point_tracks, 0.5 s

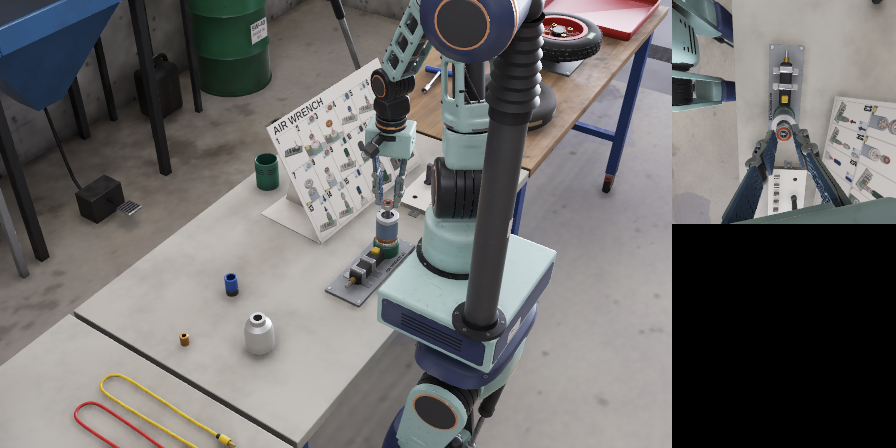R 114 -61 1727, 1 78 63, -96 -17 23, 27. Base. Camera 2029, -1 -78 -63
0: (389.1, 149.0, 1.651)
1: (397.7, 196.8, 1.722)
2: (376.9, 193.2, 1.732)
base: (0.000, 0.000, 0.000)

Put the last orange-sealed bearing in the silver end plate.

0: (388.5, 158.1, 1.666)
1: (391.2, 204.0, 1.740)
2: (382.3, 202.5, 1.744)
